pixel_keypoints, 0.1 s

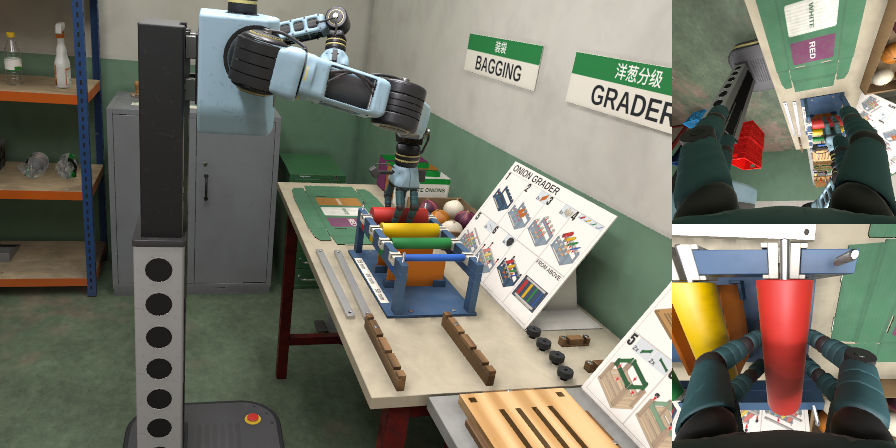R 159 -21 1516, -10 93 35, -22 -36 91, 39, tips 19 -26 131, 19 28 131, -19 28 131, -19 -27 131. L -14 -363 1711, -9 99 -5, 100 9 3, 112, tips 19 66 131, 19 -66 131, -19 -66 131, -19 66 131. Base. Camera 620, 10 -93 -35

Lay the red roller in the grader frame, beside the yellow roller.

R567422501564494506559485497t500526490i500459480m500460480r500539481 L498248500517313500471306500
